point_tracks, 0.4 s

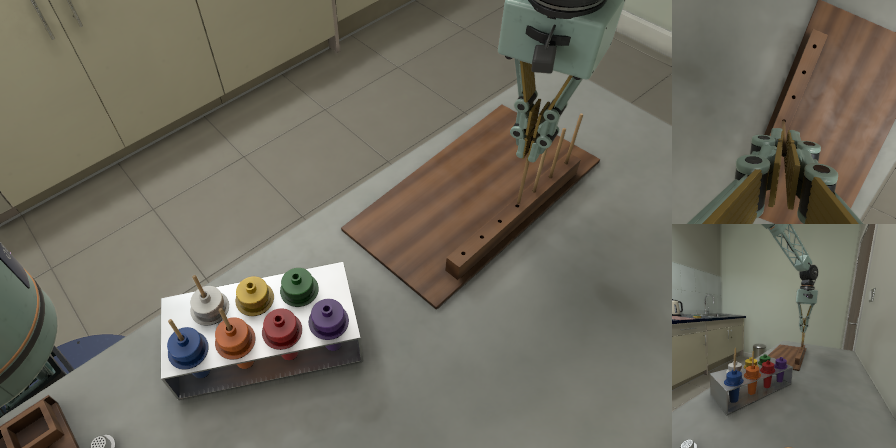R 290 -120 872, 10 61 79, -82 -40 41, 4. Base. Camera 1633, -9 -61 -79
0: (545.9, 76.7, 0.777)
1: (538.5, 144.7, 0.867)
2: (523.2, 139.3, 0.877)
base: (0.000, 0.000, 0.000)

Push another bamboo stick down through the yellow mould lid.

0: (513.9, 51.4, 0.719)
1: (507.6, 126.8, 0.809)
2: (494.0, 122.0, 0.817)
